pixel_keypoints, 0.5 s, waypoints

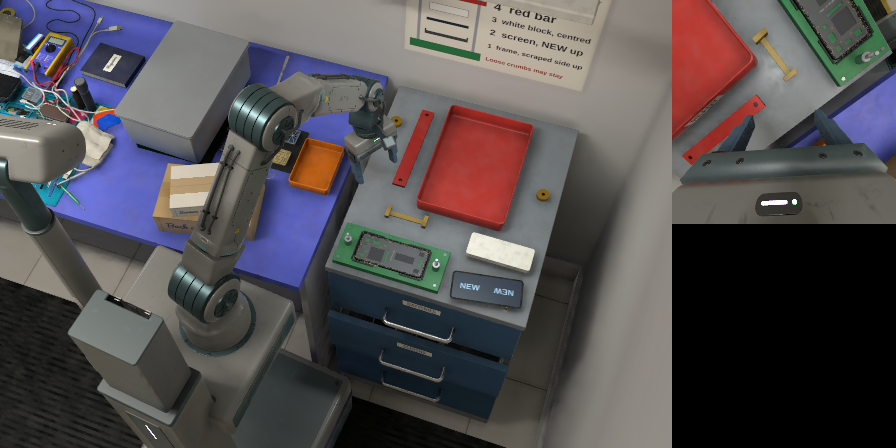R 93 -130 1925, 17 64 75, -81 52 -27, 86. Base. Camera 1689, -4 -51 -86

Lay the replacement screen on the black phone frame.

R584449454608474459587529450 B500500500
